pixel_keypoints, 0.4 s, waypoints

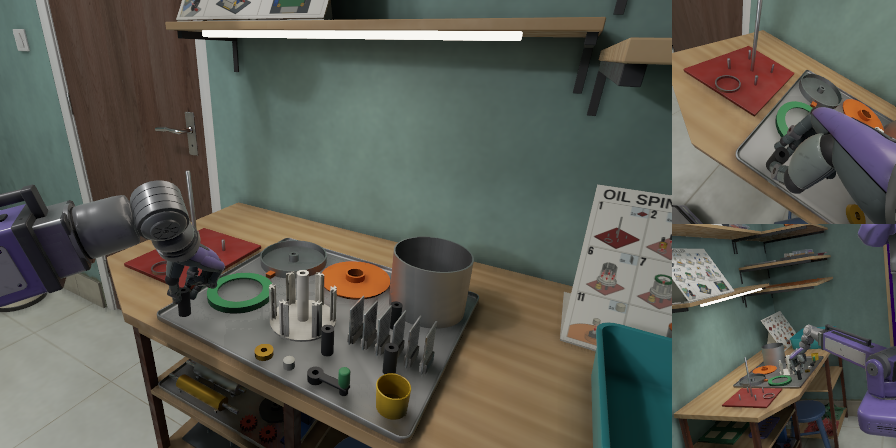R -276 127 738, -32 88 36, 41 -22 88, 14, tips 16 31 122, 23 62 123, 6 60 123, -8 29 69, -17 31 60. Base. Camera 484, 3 -92 -39

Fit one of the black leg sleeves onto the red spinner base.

R362511496345600505353593488t500508497i499496499m500495498r500499496l500500498 B500500500
